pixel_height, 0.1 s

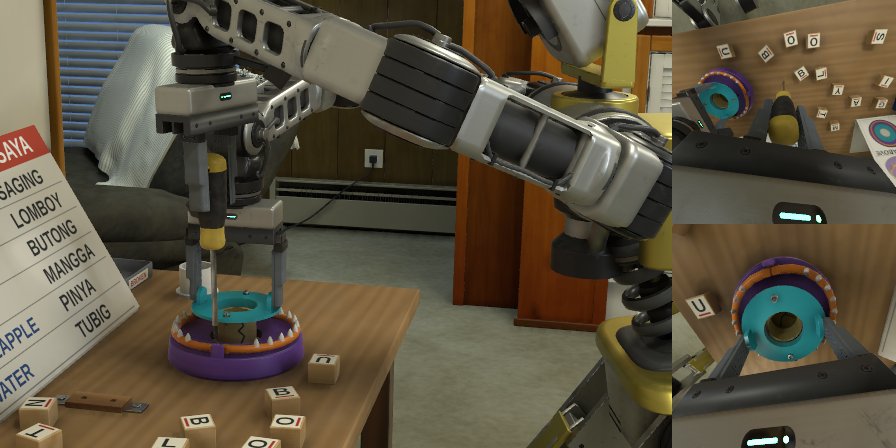R -123 436 1343, -1 100 0, -98 -1 20, 97. L -128 263 1139, 3 100 -2, -56 0 -83, 31. Base. Camera 522, 0 25 97, 100 -1 0

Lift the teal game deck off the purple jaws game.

R252273105500500500490 L212195260500500500490 B500500500
